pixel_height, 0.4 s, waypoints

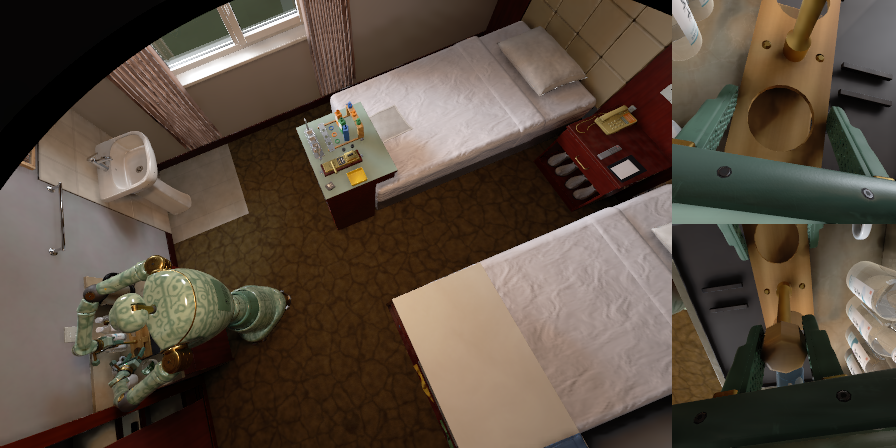R -1457 1602 -153, 0 100 0, -89 0 -45, 33. L -1434 1730 -212, -27 71 65, 92 0 39, 79. Base. Camera 1810, -11 94 31, 99 11 0

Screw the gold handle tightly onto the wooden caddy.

R117343208500486501511 L135351081501501500489 B500500500
